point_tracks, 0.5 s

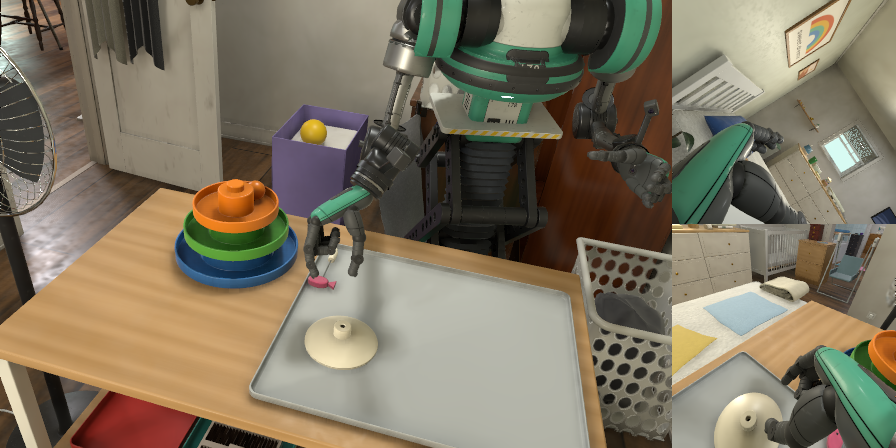R -4 71 888, 1 100 3, -99 1 -14, 29, tips 15 16 124, 15 77 126, 6 43 74, -10 40 66, -22 39 60. L 492 -96 951, -84 7 -54, -51 -46 73, 96, tips 15 12 123, 21 -106 124, 4 -106 125, -13 -107 122, -28 -104 102. Base. Camera 655, 7 -84 -54
0: (332.2, 192.4, 0.885)
1: (347.7, 267.4, 0.892)
2: (317.4, 268.0, 0.885)
3: (0.015, 0.016, 0.124)
4: (0.015, 0.077, 0.126)
5: (0.006, 0.043, 0.074)
6: (-0.010, 0.040, 0.066)
7: (-0.022, 0.039, 0.060)
10: (659.5, 165.9, 1.016)
11: (594.0, 154.6, 0.993)
12: (654.4, 180.7, 0.909)
13: (0.015, 0.012, 0.123)
14: (0.021, -0.106, 0.124)
15: (0.004, -0.106, 0.125)
16: (-0.013, -0.107, 0.122)
17: (-0.028, -0.104, 0.102)
base: (0.000, 0.000, 0.000)

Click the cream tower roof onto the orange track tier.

0: (337.8, 232.4, 0.883)
1: (356.2, 306.5, 0.891)
2: (326.1, 308.9, 0.881)
6: (-0.010, 0.040, 0.065)
7: (-0.021, 0.039, 0.060)
10: (659.6, 166.0, 1.016)
11: (594.1, 154.6, 0.993)
12: (654.5, 180.7, 0.909)
